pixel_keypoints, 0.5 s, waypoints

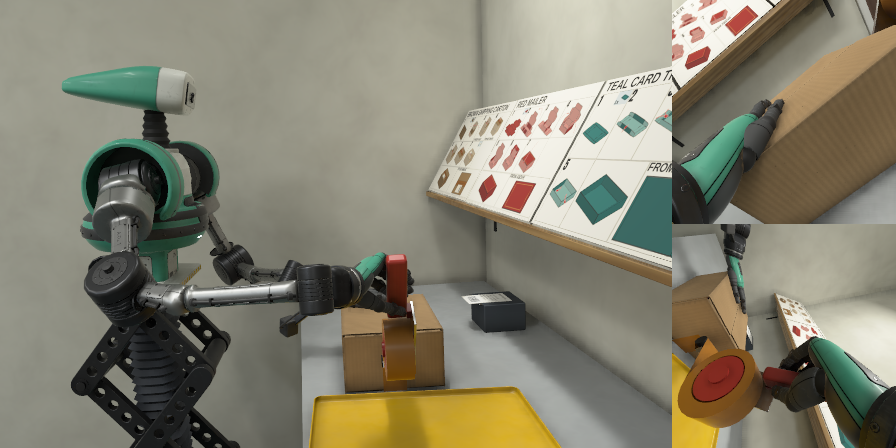R 107 135 966, 77 49 41, -5 -60 80, 16, tips 16 29 124, 20 60 126, 4 61 125, -13 56 122, -28 56 109. L 73 251 1347, 49 87 4, -86 47 20, 32, tips 55 -104 74, 28 -146 92, 5 -155 100, -17 -147 95, -40 -123 84. Base. Camera 503, -6 -99 -14

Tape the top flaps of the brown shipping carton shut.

R509546543560597550558585537t502532487i500482493m500494498r500499499l501500500 L507601493520673495541658494t503502502i499503505m499498495r499504505l499501502 B500500500
